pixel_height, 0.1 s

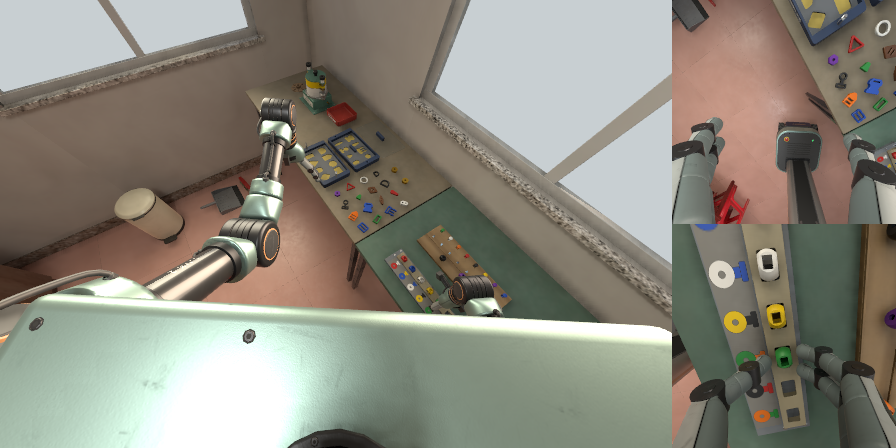R 365 816 123, 8 100 2, 89 -8 45, 26, tips 0 -22 145, 12 21 146, -12 21 146. L -138 591 489, 0 100 0, 100 0 -5, 126, tips 0 75 145, 12 -74 147, -12 -74 147. Base. Camera 853, 0 88 47, 100 0 0

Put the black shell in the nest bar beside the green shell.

R441301048t500500500i500499500m500500500 L294176261500500500500 B500500500
